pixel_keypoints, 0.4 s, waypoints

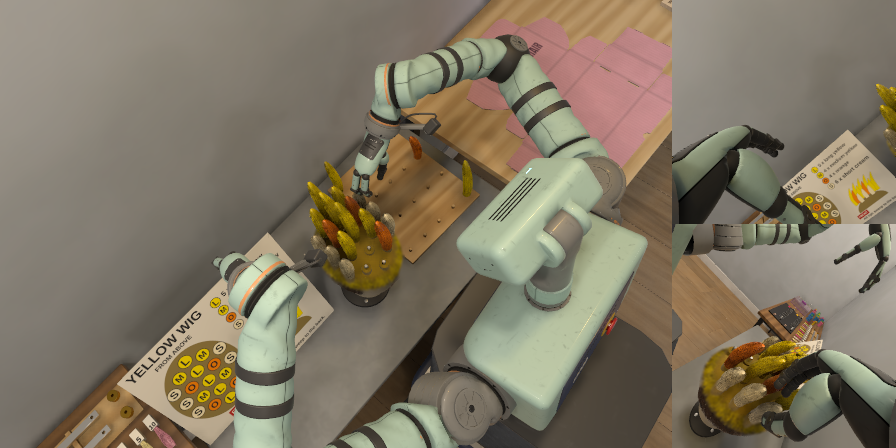R 72 -78 1037, 14 45 88, -66 70 -25, 27, tips 12 20 104, 20 59 105, 5 59 105. L -124 91 817, 12 41 91, 79 52 -34, 81, tips 13 10 103, 18 -89 104, 3 -90 105. Base. Camera 1302, -12 -41 -91

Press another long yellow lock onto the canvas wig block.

R506354647518391634503416632t500499500i500500500m500500500 L394547500442616500393561500
